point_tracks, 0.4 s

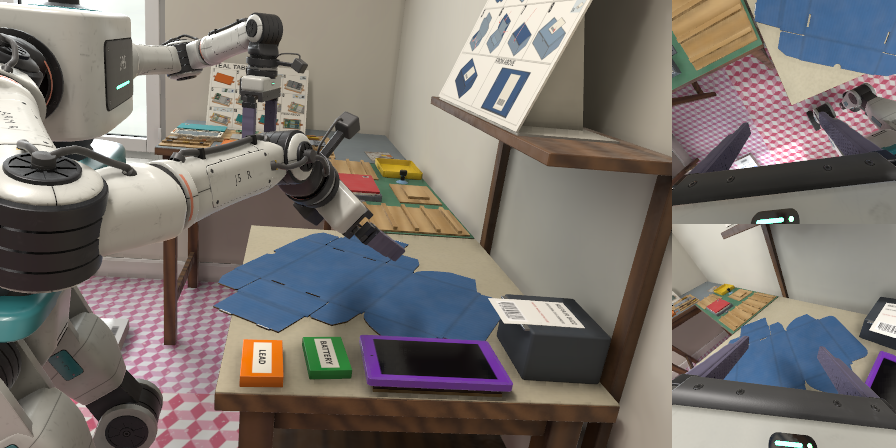R 50 -2 876, 44 29 85, 57 64 -52, 128. L -170 -157 1235, -9 94 32, -19 30 -93, 128. Base. Camera 424, 9 -94 -32
0: (332.7, 196.1, 0.774)
1: (339.6, 192.6, 0.914)
2: (396.4, 253.2, 0.838)
10: (260.4, 96.6, 1.196)
11: (246.6, 158.3, 1.166)
12: (268.2, 146.0, 1.304)
base: (0.000, 0.000, 0.000)

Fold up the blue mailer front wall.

0: (324.2, 197.5, 0.866)
1: (349.5, 210.1, 0.988)
2: (351.3, 261.0, 0.933)
10: (264.9, 118.7, 1.170)
11: (241.2, 177.4, 1.171)
12: (281.9, 171.7, 1.247)
